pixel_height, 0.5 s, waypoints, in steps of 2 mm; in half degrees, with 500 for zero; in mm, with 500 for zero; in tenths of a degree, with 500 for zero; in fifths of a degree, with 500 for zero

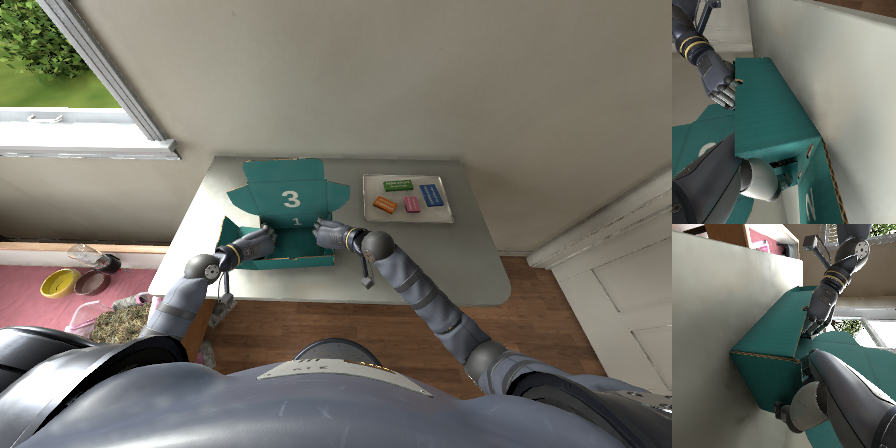R -21 584 362, -5 68 73, -100 -1 -5, 14, tips 12 31 123, 20 61 124, 4 60 123, -12 62 122, -27 64 109. L -222 609 356, -14 61 78, -99 -1 -17, 0, tips 11 -38 124, 22 -50 126, 3 -51 124, -12 -50 121, -27 -49 109. Base. Head 5 56. Camera 1483, 0 83 56, 100 0 0

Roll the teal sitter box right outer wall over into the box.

R328234439498499499486t506528488i500490496m500497499r500500500l500500500 L265237435503501499500t508467484i497519491m501506497r500502499l500501500 B500500500 E500500
